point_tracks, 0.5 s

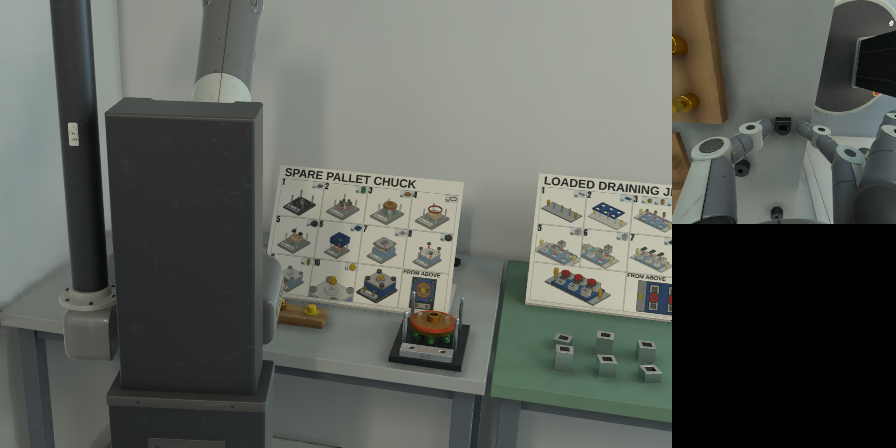R -227 203 1779, -4 95 30, -20 29 -94, 31, tips 0 -28 175, 30 125 157, 0 26 178, -30 116 165. Base. Camera 1575, 3 -94 -34
0: (223.5, 267.4, 1.743)
1: (227.4, 317.9, 1.803)
2: (219.3, 327.8, 1.755)
3: (0.000, -0.028, 0.175)
4: (0.030, 0.125, 0.157)
5: (0.000, 0.026, 0.178)
6: (-0.030, 0.116, 0.165)
base: (0.000, 0.000, 0.000)

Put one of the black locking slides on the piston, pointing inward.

0: (223.5, 268.1, 1.743)
1: (226.2, 320.1, 1.796)
2: (220.4, 327.1, 1.762)
3: (0.000, -0.022, 0.176)
5: (0.000, 0.017, 0.178)
6: (-0.030, 0.125, 0.156)
